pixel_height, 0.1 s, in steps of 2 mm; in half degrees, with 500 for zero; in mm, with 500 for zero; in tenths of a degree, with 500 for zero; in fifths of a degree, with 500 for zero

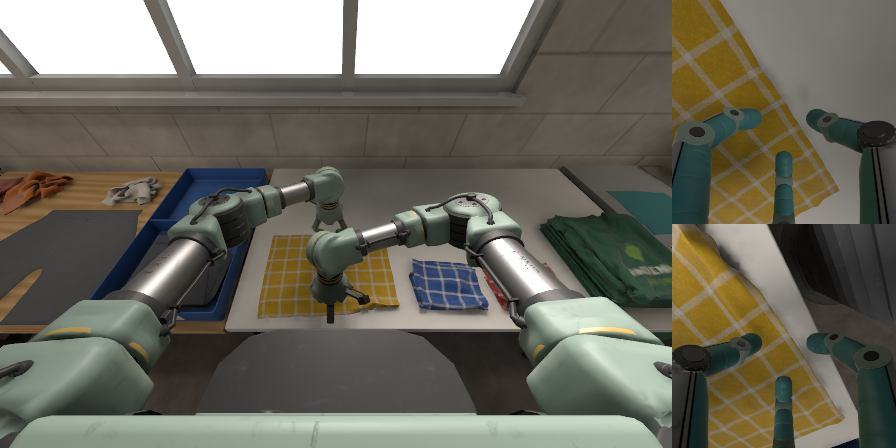R -14 617 241, 0 100 -7, -86 -4 -52, 48, tips 0 -32 146, 28 16 146, -28 16 146. L -21 612 522, -1 98 21, -1 -21 98, 48, tips 0 32 147, 28 -16 147, -27 -16 147. Base. Head 0 49. Camera 1502, 0 75 66, 100 0 0

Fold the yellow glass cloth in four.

R331306434i500500500m500500500 L329229436500500500499t500499500i500500500m500500500 B500500500
